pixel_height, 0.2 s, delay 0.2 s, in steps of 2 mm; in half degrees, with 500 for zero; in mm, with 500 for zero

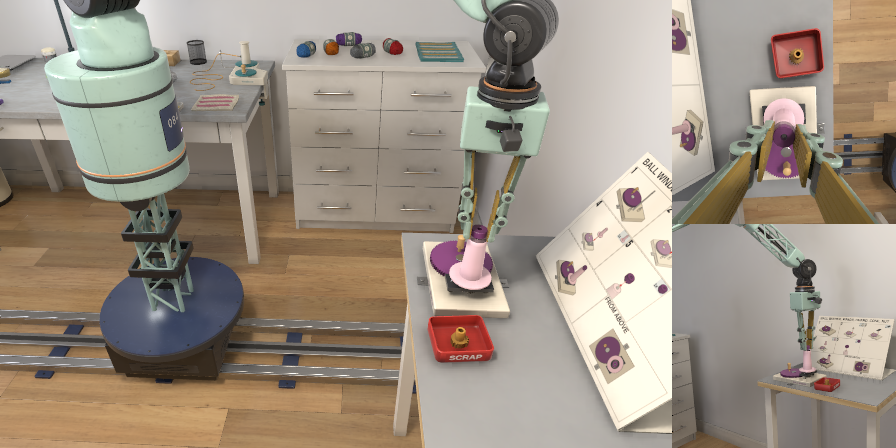R 261 500 707, 0 100 0, -97 0 24, 28. Camera 1457, 0 58 82, 100 0 0

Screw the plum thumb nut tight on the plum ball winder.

R479224478500575500472
